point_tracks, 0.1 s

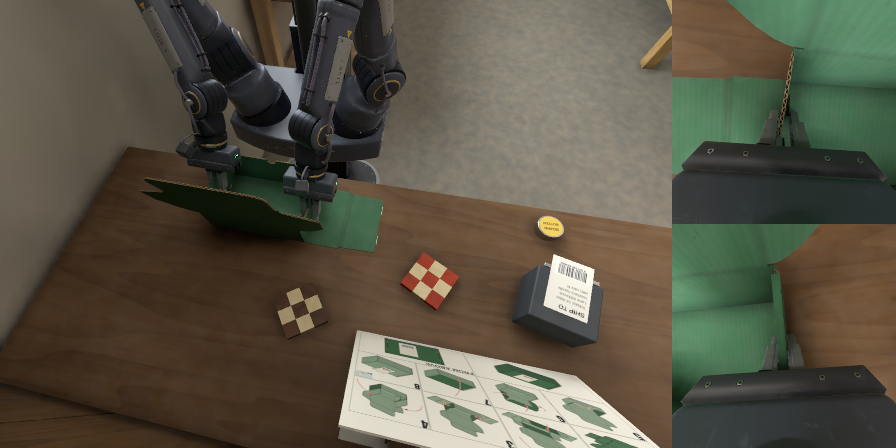R -285 -76 806, -7 81 58, -97 -18 13, 9. L -61 -15 785, -6 76 65, -97 -19 14, 16. Base. Camera 1548, -4 -45 -89
0: (211.5, 145.3, 0.737)
1: (224.1, 192.8, 0.804)
2: (213.2, 190.8, 0.808)
10: (309.8, 173.7, 0.707)
11: (302.2, 215.3, 0.787)
12: (316.5, 218.1, 0.783)
base: (0.000, 0.000, 0.000)

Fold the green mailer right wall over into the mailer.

0: (212.8, 147.5, 0.743)
1: (223.6, 194.1, 0.811)
2: (216.1, 192.8, 0.814)
10: (309.8, 174.0, 0.710)
11: (302.1, 215.6, 0.790)
12: (316.3, 218.5, 0.785)
